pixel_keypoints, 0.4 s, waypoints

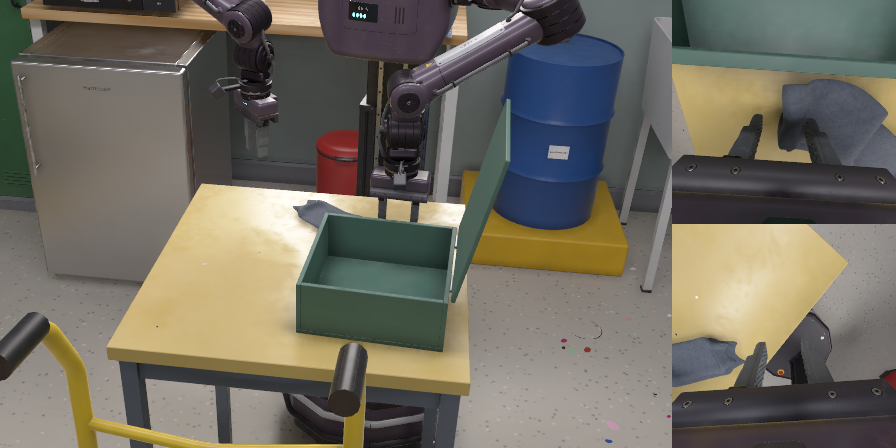R -171 -166 1786, -2 87 49, -56 -42 72, 39. L 122 7 1633, -2 87 50, -98 -12 17, 49. Base. Camera 862, 3 -87 -50

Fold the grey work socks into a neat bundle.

R419307500427392500414378500 L544394501523471505558482497
